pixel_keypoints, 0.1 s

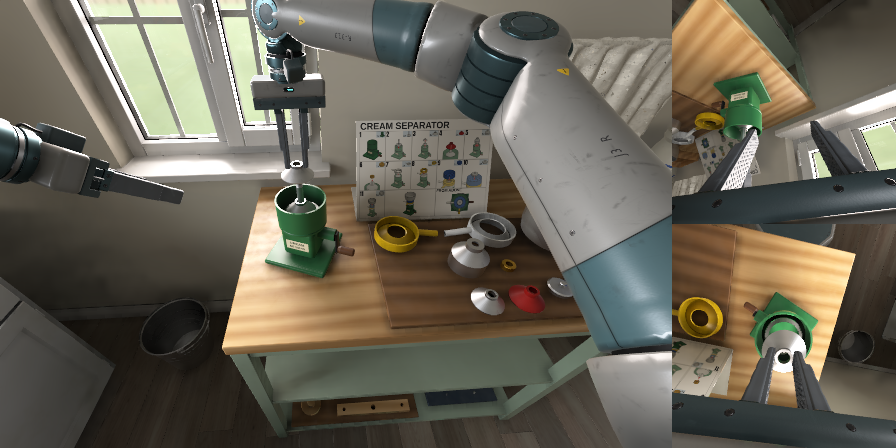R -86 -137 599, 0 75 66, -99 8 -9, 27. L -313 -60 476, 29 10 95, -91 -28 31, 80. Base. Camera 579, 0 -75 -67

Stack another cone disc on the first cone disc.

R455322501465406499456407503 L237417500 B500500500
